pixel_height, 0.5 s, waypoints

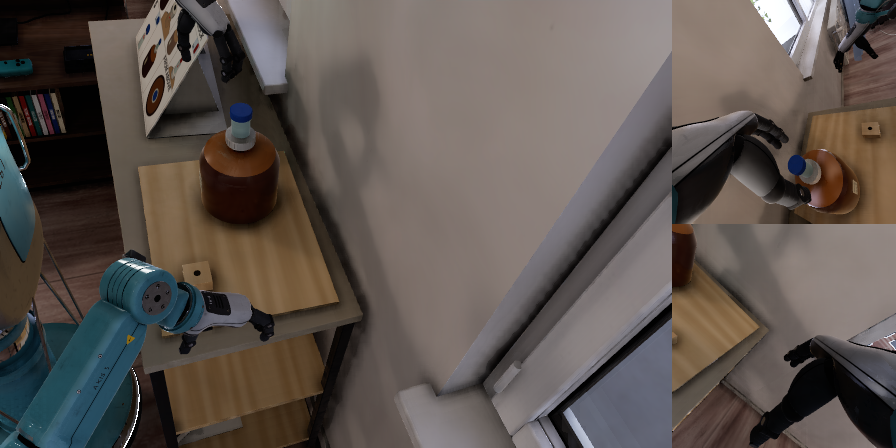R -57 786 423, 0 100 0, 94 0 34, 96, tips 15 -12 123, 21 106 124, 4 106 125. L -140 601 850, 0 100 0, -89 0 45, 71, tips 15 -4 124, 24 -89 126, 7 -90 126. Camera 955, 11 76 65, 99 -14 0

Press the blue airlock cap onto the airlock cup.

done
